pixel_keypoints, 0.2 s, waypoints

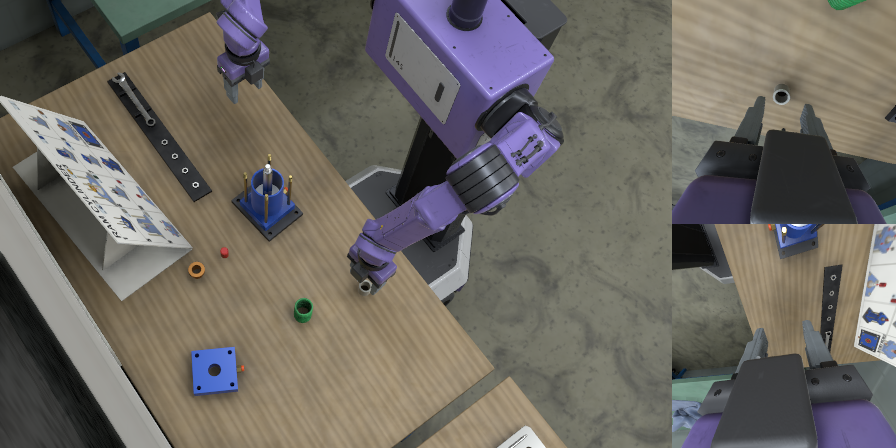R -191 -283 1676, -9 41 91, -77 55 -32, 52. L 66 116 1732, -8 41 91, -68 -69 25, 52. Base. Camera 1688, 9 -41 -91

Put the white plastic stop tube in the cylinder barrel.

R407245500 L537553506519566506542602506 B500500500
